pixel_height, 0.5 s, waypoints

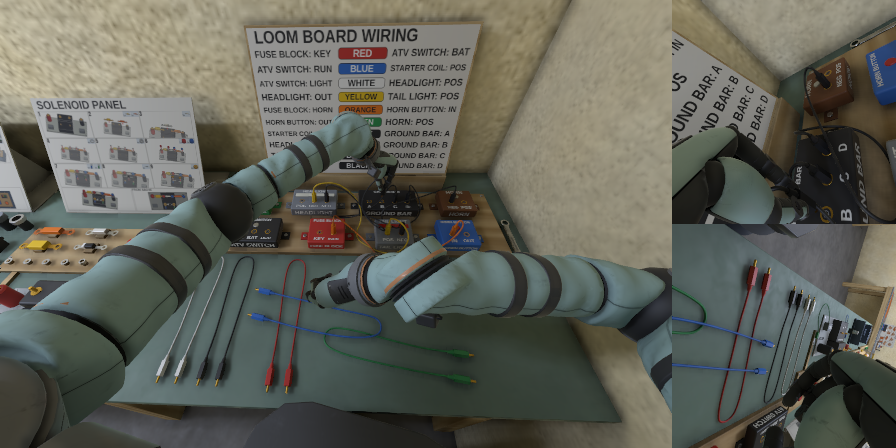R -14 399 237, -8 65 75, -90 27 -33, 12, tips 14 22 90, 14 57 91, 6 36 63. L 113 450 532, 4 100 -2, -81 2 -59, 0, tips 12 -30 105, 13 -49 107, 5 -38 53. Base. Head 14 43. Camera 545, -2 74 67, 100 2 0

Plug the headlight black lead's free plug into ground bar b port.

R332276146500500500501t500500500i500500500m500500500 L383186092494500494499t501484495i503517494m500501500 B500500500
